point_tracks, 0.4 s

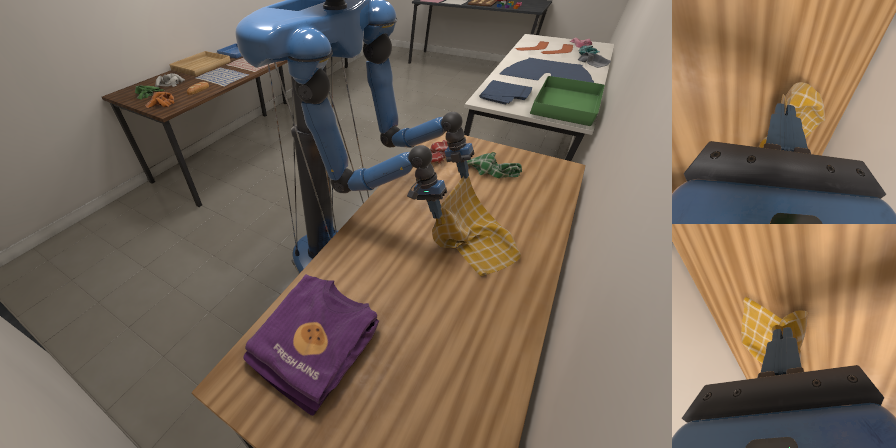R 359 -36 1214, 38 82 44, -73 -3 68, 2. L 518 -199 1380, 38 82 44, 74 2 -68, 3. Base. Camera 1798, -4 -73 -68
0: (427.4, 183.4, 1.162)
1: (439.0, 212.8, 1.207)
2: (433.3, 212.8, 1.222)
10: (457.0, 146.4, 1.327)
11: (466.4, 173.4, 1.372)
12: (460.9, 173.8, 1.387)
base: (0.000, 0.000, 0.000)

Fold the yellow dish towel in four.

0: (426.4, 182.9, 1.162)
1: (438.1, 212.2, 1.207)
2: (432.8, 212.2, 1.221)
10: (456.2, 145.8, 1.328)
11: (465.5, 172.8, 1.373)
12: (460.6, 173.2, 1.387)
base: (-0.066, 0.001, -0.002)
